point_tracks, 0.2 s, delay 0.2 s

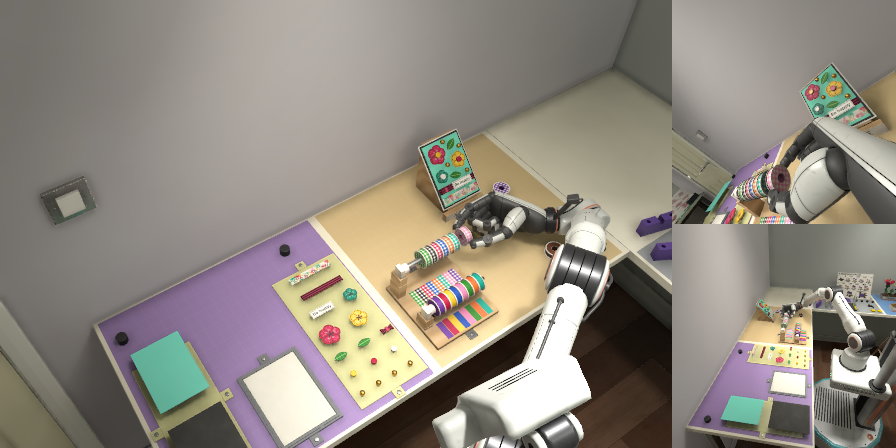R 318 21 1604, -83 50 -23, -54 -64 54, 24, tips 21 34 177, 21 97 178, 9 64 89, -15 61 79, -31 59 72. Base. Camera 2147, 0 -64 -77
0: (505.6, 207.1, 1.632)
1: (473.1, 238.0, 1.592)
2: (461.1, 225.9, 1.616)
3: (0.021, 0.034, 0.177)
4: (0.021, 0.097, 0.178)
5: (0.009, 0.064, 0.089)
6: (-0.015, 0.061, 0.079)
7: (-0.031, 0.059, 0.072)
base: (0.000, 0.000, 0.000)

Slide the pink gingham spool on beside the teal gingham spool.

0: (500.5, 209.5, 1.629)
1: (466.1, 238.6, 1.592)
2: (458.1, 230.7, 1.608)
3: (0.021, 0.043, 0.175)
4: (0.022, 0.087, 0.176)
6: (-0.015, 0.062, 0.079)
7: (-0.030, 0.059, 0.073)
